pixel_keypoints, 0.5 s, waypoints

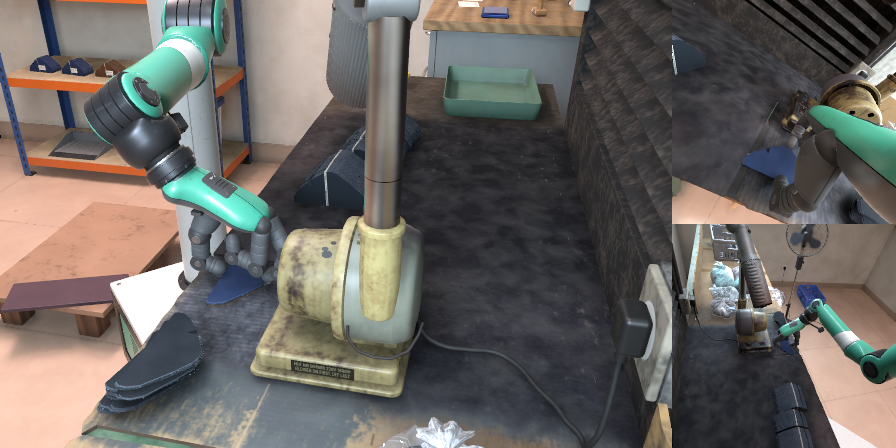R -126 73 862, 1 88 48, 96 12 -25, 33, tips 24 22 137, 24 95 139, 9 55 82. Camera 1236, 0 -88 -48

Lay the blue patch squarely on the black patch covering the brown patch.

R399458498387572499426581498t499499503i500502503m500500501
